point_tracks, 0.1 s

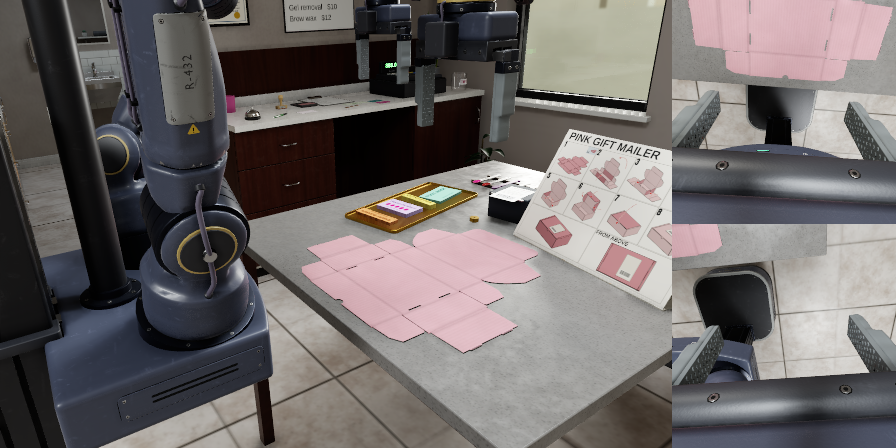R 147 -120 607, 4 93 37, 53 30 -79, 110. L 88 -283 968, 4 93 37, 53 30 -79, 110. Base. Camera 545, -4 -93 -37
0: (464.4, 12.9, 0.563)
1: (422.0, 114.9, 0.659)
2: (501.9, 130.2, 0.556)
10: (381.0, 5.2, 0.923)
11: (403.2, 76.3, 0.916)
12: (361.5, 71.8, 1.019)
base: (0.000, 0.000, 0.000)

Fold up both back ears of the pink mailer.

0: (466.2, 22.7, 0.574)
1: (424.3, 121.7, 0.670)
2: (503.1, 137.8, 0.567)
10: (380.2, 11.7, 0.934)
11: (402.3, 81.9, 0.927)
12: (361.1, 77.1, 1.030)
